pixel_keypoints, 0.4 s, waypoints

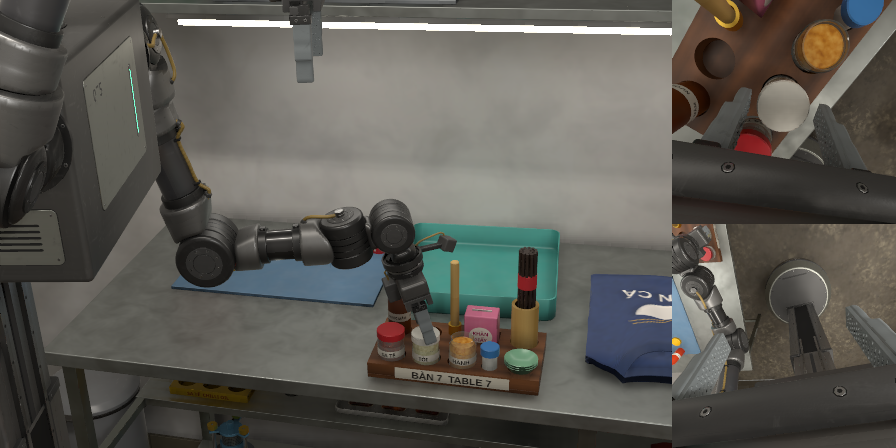R -33 -210 1274, 5 91 42, -8 42 -90, 110. L 156 180 1749, 30 85 44, 14 42 -90, 60. Base. Camera 1004, -5 -90 -42

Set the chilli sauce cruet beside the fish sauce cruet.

R468125500 L547534500573631505560602500 B500500500
